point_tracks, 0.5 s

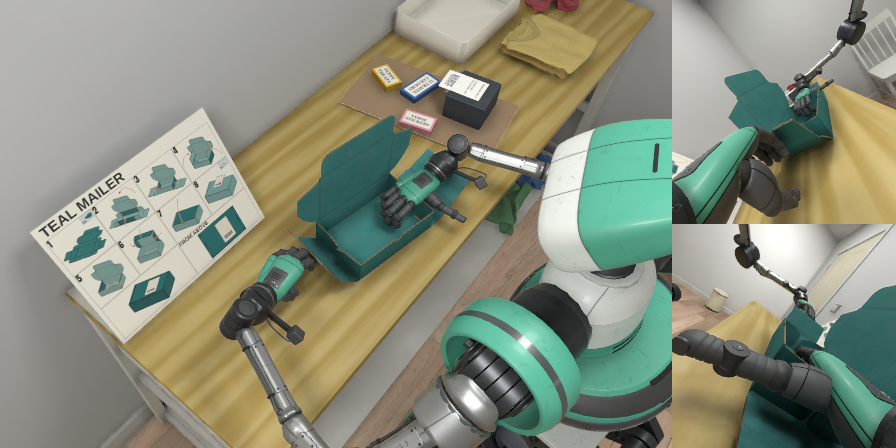R 158 1 1433, -34 77 54, -68 19 -71, 67, tips 122 1 31, 23 80 105, 5 84 111, -13 79 106, -32 69 91. L -72 116 1256, 21 18 96, -44 90 -7, 46, tips 15 -17 124, 21 -77 125, 4 -77 125, -12 -78 122, -27 -80 109. Base. Camera 1149, 1 -59 -81
0: (422.3, 183.0, 1.368)
1: (412.0, 220.1, 1.463)
2: (390.1, 227.2, 1.402)
3: (0.122, 0.001, 0.031)
4: (0.023, 0.080, 0.105)
5: (0.005, 0.084, 0.111)
6: (-0.013, 0.079, 0.106)
7: (-0.032, 0.069, 0.091)
10: (283.5, 272.8, 1.141)
11: (293.5, 292.8, 1.254)
12: (307.4, 264.5, 1.258)
13: (0.015, -0.017, 0.124)
14: (0.021, -0.077, 0.125)
15: (0.004, -0.077, 0.125)
16: (-0.012, -0.078, 0.122)
17: (-0.027, -0.080, 0.109)
base: (0.000, 0.000, 0.000)

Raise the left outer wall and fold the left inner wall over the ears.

0: (422.0, 185.5, 1.377)
1: (411.9, 223.1, 1.470)
2: (390.2, 229.7, 1.409)
3: (0.122, 0.001, 0.032)
4: (0.023, 0.081, 0.105)
7: (-0.032, 0.069, 0.092)
10: (296.8, 255.2, 1.157)
11: (309.2, 267.8, 1.275)
12: (324.9, 241.5, 1.267)
14: (0.021, -0.078, 0.125)
